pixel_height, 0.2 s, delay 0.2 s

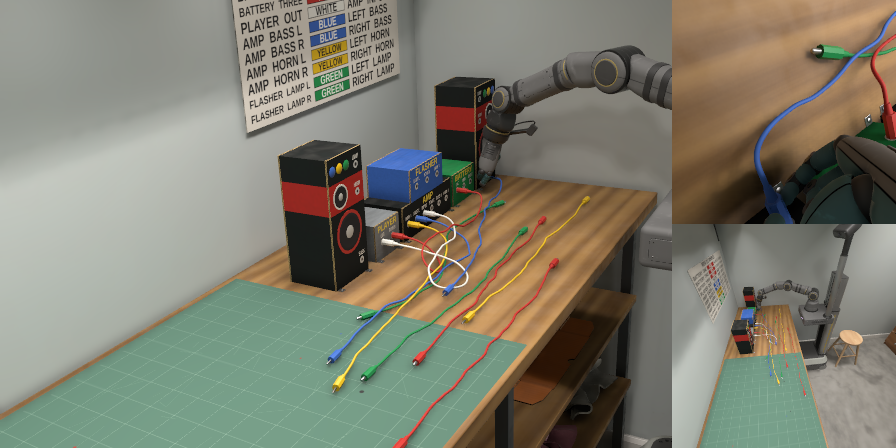R 326 636 1933, -6 73 68, -47 58 -67, 5, tips 16 27 89, 15 51 92, 6 38 53. Base. Camera 664, -3 35 93, 100 7 0

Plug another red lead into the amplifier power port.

R490168060494517506505t499497501i500504499m500500505 B500500500
